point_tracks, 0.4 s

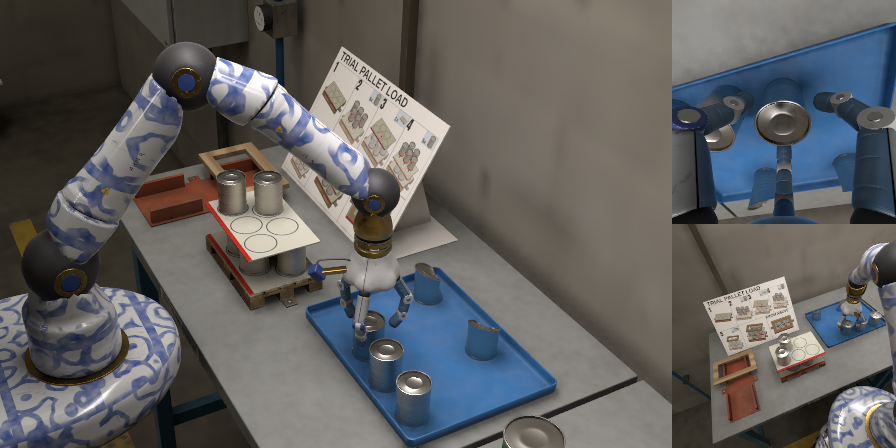R 55 163 1550, -2 84 55, 30 -52 80, 67, tips 0 -42 146, 36 21 146, -36 21 146. Base. Camera 1048, 1 -84 -55
0: (371.1, 262.5, 1.485)
1: (360.8, 338.0, 1.515)
2: (375.3, 306.2, 1.585)
3: (0.000, -0.042, 0.146)
4: (0.036, 0.021, 0.146)
5: (-0.036, 0.021, 0.146)
base: (0.000, 0.000, 0.000)

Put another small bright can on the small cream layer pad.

0: (371.2, 262.5, 1.485)
1: (363.0, 333.2, 1.525)
2: (373.4, 310.6, 1.575)
3: (0.000, -0.026, 0.143)
4: (0.018, 0.010, 0.142)
5: (-0.017, 0.010, 0.142)
